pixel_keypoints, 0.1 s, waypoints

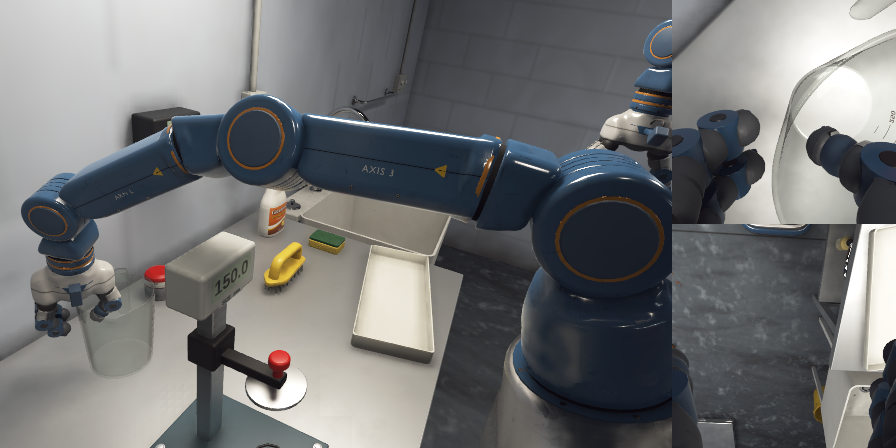R 493 -78 728, -15 90 42, -92 -28 29, 115, tips 0 -72 116, 15 70 117, -15 70 117. L -417 147 678, -25 79 57, 85 -11 52, 27, tips 0 25 115, 15 -24 117, -15 -24 117. Camera 592, 15 -90 -42

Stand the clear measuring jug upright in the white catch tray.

R811329499 L237553500258630496231637503t500496501i500505501m500505501
